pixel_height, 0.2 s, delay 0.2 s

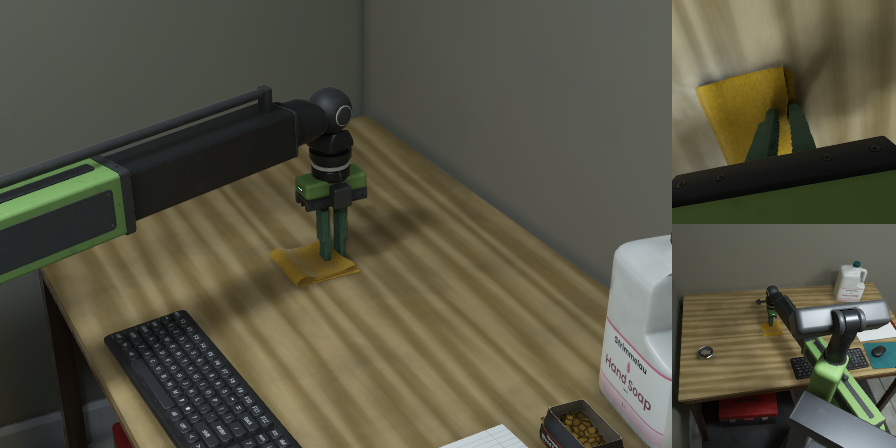R -18 932 1666, 0 100 0, 89 0 45, 16. Camera 948, -1 47 88, 100 1 0

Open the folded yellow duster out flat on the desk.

R331249016500500500495
